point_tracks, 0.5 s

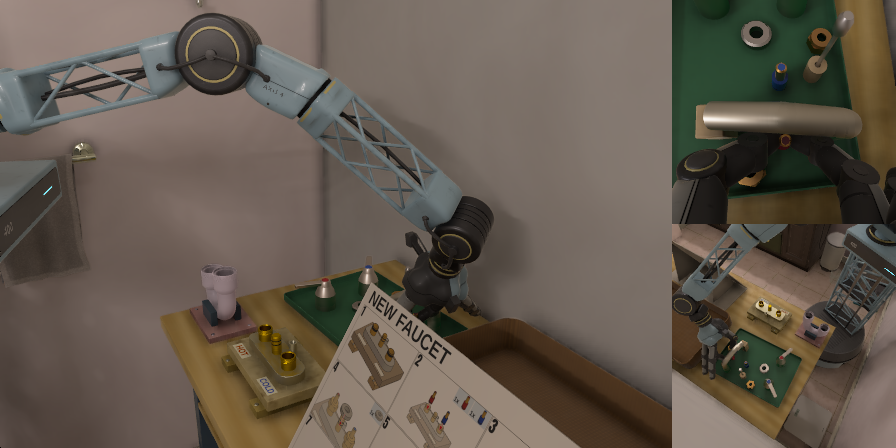R 156 179 1196, -17 61 77, 90 -22 37, 5, tips 0 -15 175, 30 119 161, 0 14 178, -30 118 162. Camera 1453, -1 -93 -36
0: (433.3, 281.8, 1.103)
1: (409.7, 316.9, 1.191)
2: (420.9, 313.3, 1.201)
3: (0.000, -0.015, 0.175)
4: (0.030, 0.119, 0.161)
5: (0.000, 0.014, 0.178)
6: (-0.030, 0.118, 0.162)

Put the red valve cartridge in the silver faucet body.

0: (442.7, 263.7, 1.059)
1: (418.6, 301.1, 1.148)
2: (427.7, 298.3, 1.155)
3: (0.000, 0.004, 0.166)
4: (0.030, 0.104, 0.171)
5: (0.000, -0.016, 0.162)
6: (-0.030, 0.106, 0.171)
